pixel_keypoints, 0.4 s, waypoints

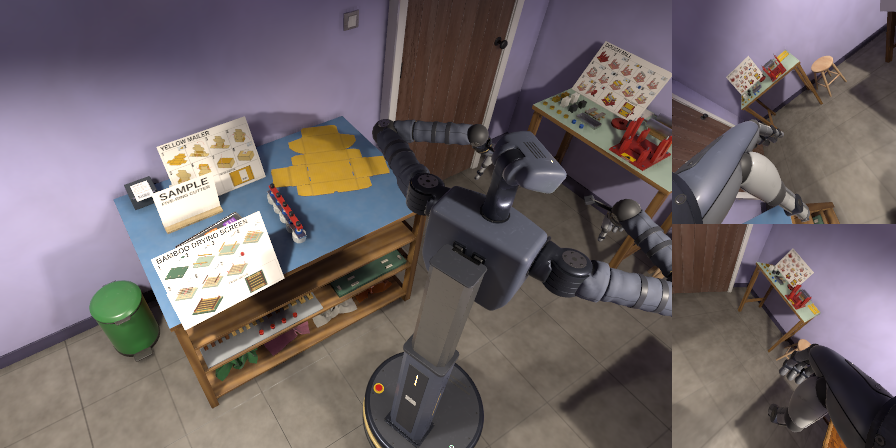R 885 26 1593, 0 67 74, 59 -60 55, 45, tips 15 16 124, 21 77 126, 3 77 125, -12 77 122, -27 79 110. L 561 -196 1767, 0 67 74, -83 41 -38, 96, tips 15 12 123, 21 -106 124, 4 -106 125, -13 -107 122, -28 -104 102. Base. Camera 2397, 0 -67 -74

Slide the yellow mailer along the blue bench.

R780473500762517502766503498t500500500i500500500r500499500 L659380500 B572509651
